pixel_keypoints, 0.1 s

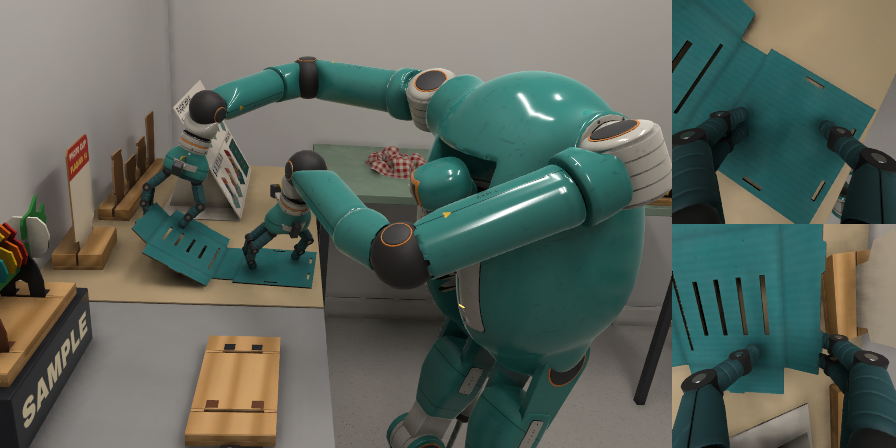R -345 -18 1211, -40 89 22, -92 -38 -12, 53, tips 0 -34 145, 12 38 147, -12 35 147. L -125 65 1191, -31 68 66, 88 -7 48, 79, tips 0 48 145, 12 -47 147, -12 -48 146. Base. Camera 528, 7 -93 -37

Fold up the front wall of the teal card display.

R350427509347514509316496510t500499500i500496499m500500500 L453498507461555507413562504t500506501i500500500m500497501 B500500500
